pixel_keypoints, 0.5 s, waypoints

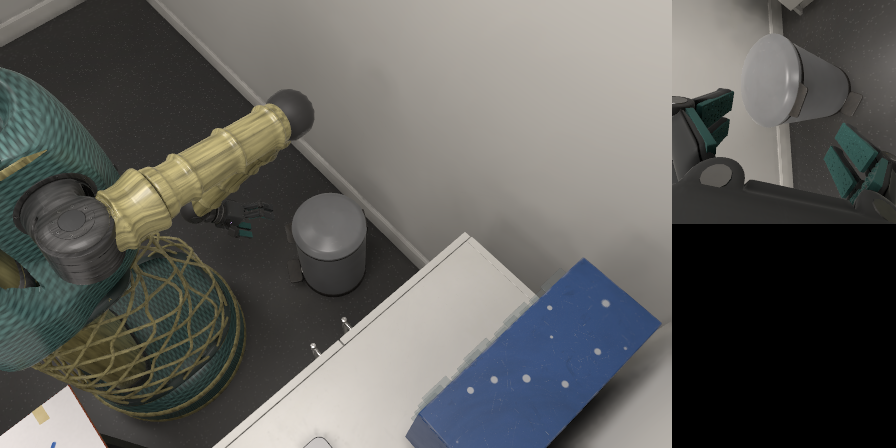R -232 -6 1744, 74 17 65, -64 47 61, 112. Camera 2006, -4 -46 -89

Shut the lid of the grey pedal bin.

done
